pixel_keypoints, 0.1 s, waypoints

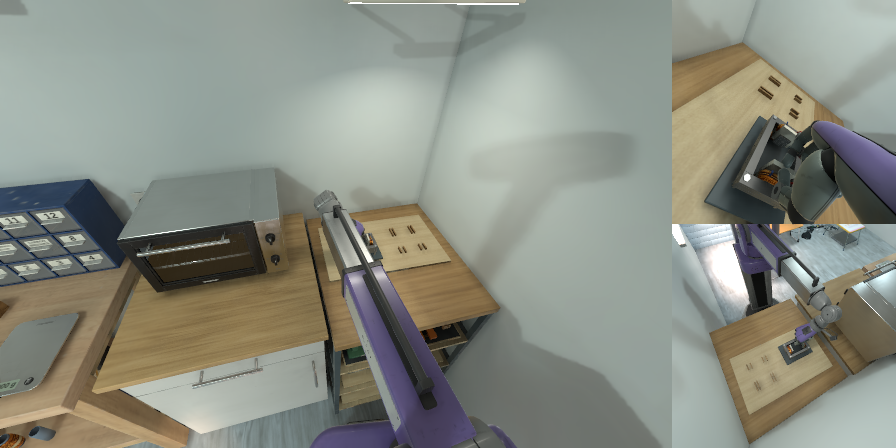R 62 70 990, -7 76 65, 100 1 9, 0, tips 17 39 103, 20 54 103, 7 33 70, -8 28 64, -17 31 56. Base. Camera 787, 0 -75 -66

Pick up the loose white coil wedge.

R518491502512526502517526502t501511494i502491494m500500500r500500498l501500501 B501500500
